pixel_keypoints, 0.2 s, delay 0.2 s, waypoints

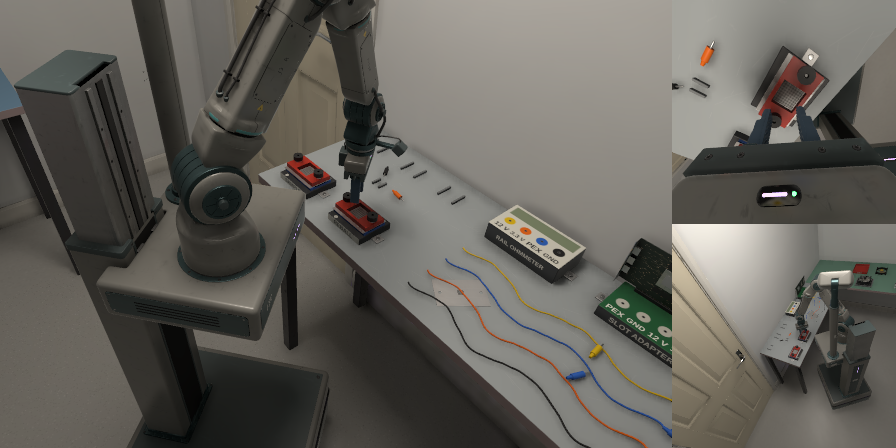R 49 -75 1184, -4 74 67, -24 64 -73, 35. Base. Camera 1617, 4 -75 -66

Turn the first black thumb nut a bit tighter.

R514386525506439522516459525 B500500500
